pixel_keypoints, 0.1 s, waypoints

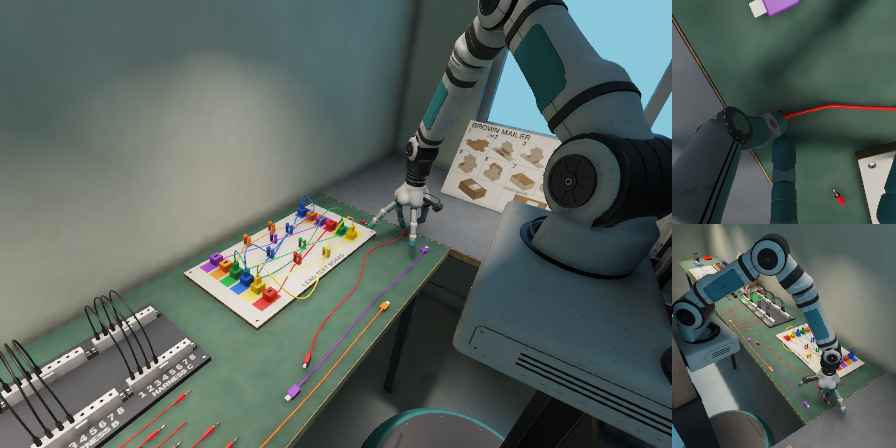R 220 6 1070, -7 84 53, -93 -25 27, 76, tips 0 -10 147, 111 -36 129, 69 94 130, -6 8 146, -110 -36 130. Base. Camera 1367, 7 -84 -54

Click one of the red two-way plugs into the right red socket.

R577454506586509507554498506t500500500i501500500m500500500r500500500l499500499 B500500500
